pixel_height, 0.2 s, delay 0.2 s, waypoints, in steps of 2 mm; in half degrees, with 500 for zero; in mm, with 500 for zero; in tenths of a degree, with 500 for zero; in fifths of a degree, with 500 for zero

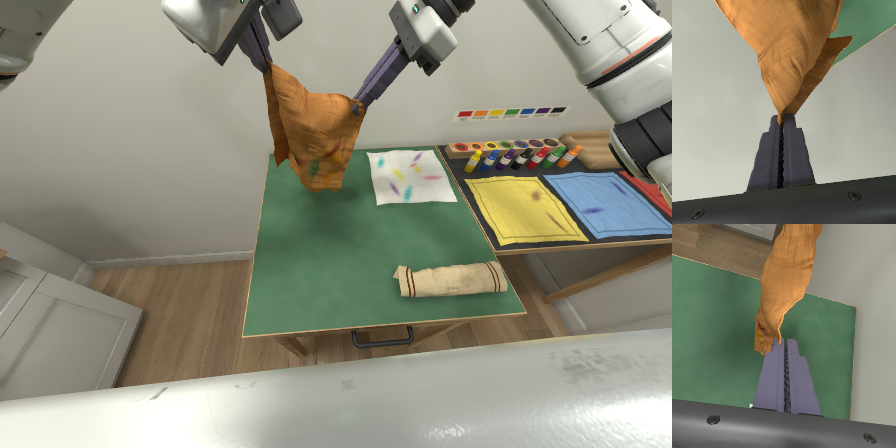R 43 215 433, -57 82 7, -12 -16 98, 2. L -121 140 428, -9 69 71, -59 54 -60, 2. Base. Head -6 54. Camera 1322, 0 81 58, 100 0 0

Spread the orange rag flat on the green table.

R359096558508506480502 L259068584486481485502 B500500500 E499500
